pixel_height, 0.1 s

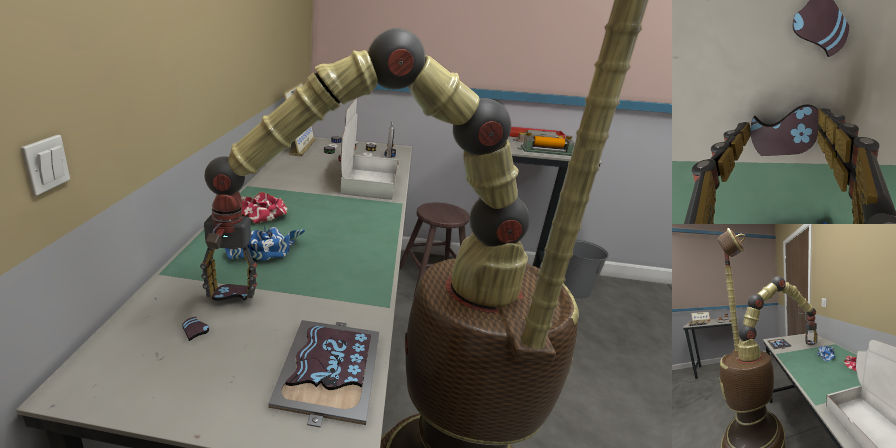R -216 615 911, 0 100 0, -99 0 11, 81. Base. Camera 653, 2 43 90, 100 -5 0

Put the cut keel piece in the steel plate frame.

R233281061500487500497
